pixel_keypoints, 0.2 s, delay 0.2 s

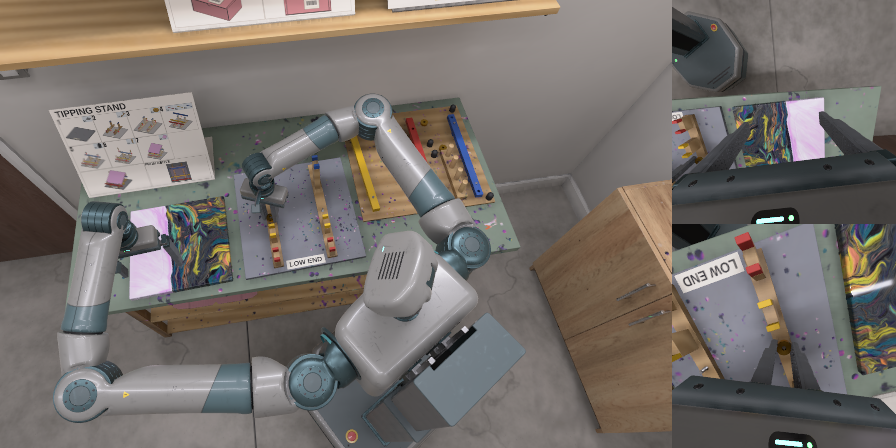R -210 -24 1335, -2 46 89, -97 -23 10, 25. L -484 110 1101, -1 47 88, -97 21 -12, 128. Base. Camera 1228, 1 -46 -89

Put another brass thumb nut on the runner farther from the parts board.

R429458500443491500425484501 L297533500
